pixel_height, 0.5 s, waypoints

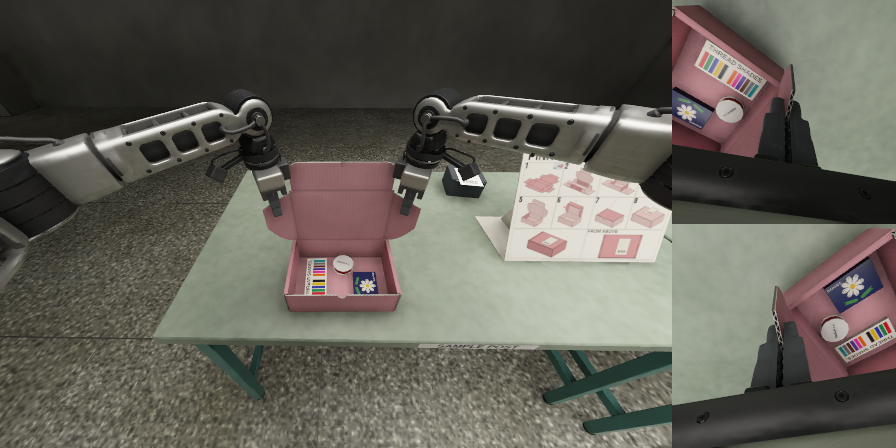R 159 332 407, -3 100 4, -42 2 -91, 2. L -135 333 405, 4 100 4, -43 -2 90, 2. Base. Head 0 43. Camera 528, 0 68 73, 100 0 0

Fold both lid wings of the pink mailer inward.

R398218191509592506498 L283218191509408493498 B500500500 E500499
